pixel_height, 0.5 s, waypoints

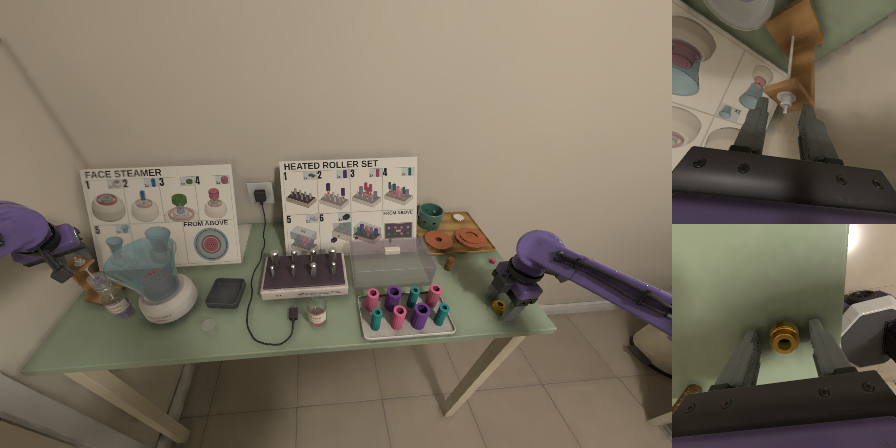R 428 601 391, 0 100 0, 12 0 -99, 56. L -631 461 435, -34 83 45, -80 0 -60, 36. Base. Camera 619, 0 64 77, 100 0 0

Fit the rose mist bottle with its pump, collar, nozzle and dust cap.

R498305015500500500500 L074256151500500500500 B500500500
